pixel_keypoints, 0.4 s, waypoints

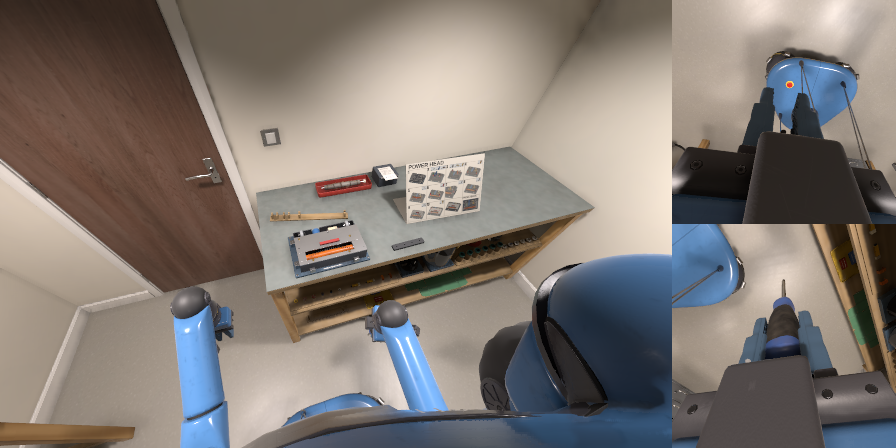R 130 345 799, -4 52 86, 6 -85 52, 30. L -331 327 724, 0 65 76, 96 -21 18, 22. Base. Head -16 49. Camera 1766, 0 -65 -76

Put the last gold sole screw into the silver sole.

R534602552529620556526612535 L373640500396659500382665500 B500500500 E502500
